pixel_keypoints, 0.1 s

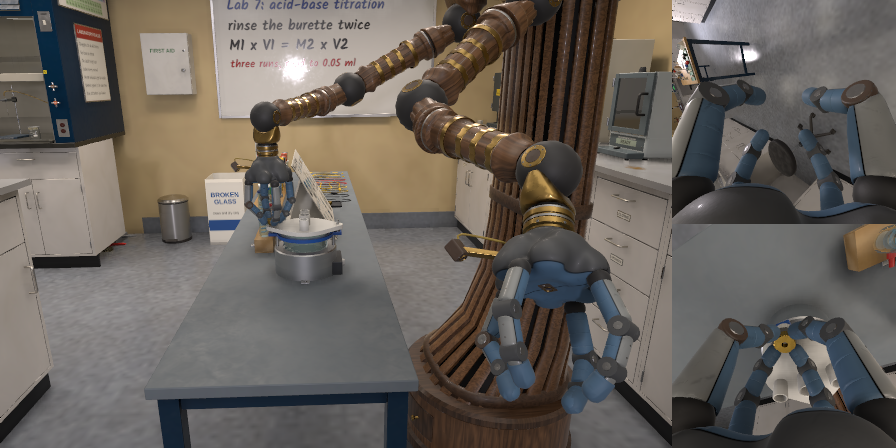R -184 -16 1351, 2 96 28, 92 -13 37, 23, tips 0 -21 178, 22 -2 178, 1 23 179, -21 2 178. L 224 168 498, -22 84 -49, -61 27 74, 70, tips 0 45 179, 45 0 179, 0 -45 179, -45 0 179. Base. Camera 522, -1 -96 -28

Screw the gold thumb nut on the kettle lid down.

R433428499431489506440490494t500513493i481503490m498481489r518498490 L710583500672737503756734496t500500500i501500500m500500500r500500500 B500500500
